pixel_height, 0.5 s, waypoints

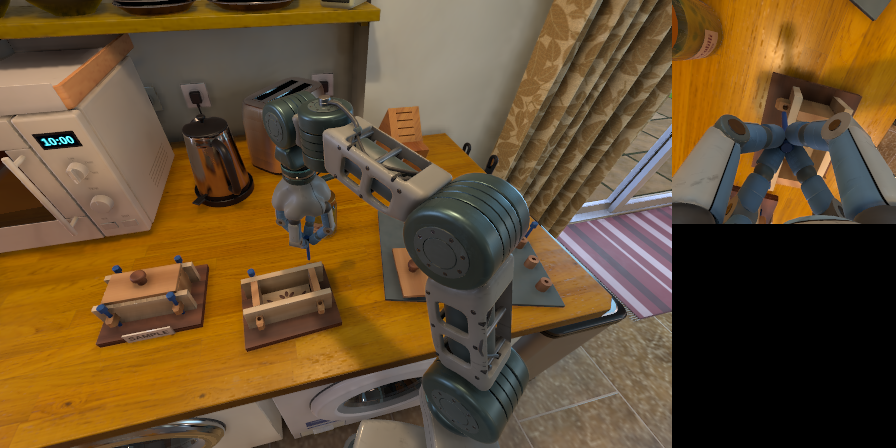R -64 457 419, 0 100 0, -24 0 -97, 8, tips 0 -12 156, 15 0 156, 0 15 156, -11 0 156. Base. Head 21 45. Camera 623, 0 71 71, 100 0 0

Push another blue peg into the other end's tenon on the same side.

R305243144500500500492t500520487i467501475m501467476r532501476 B500500500
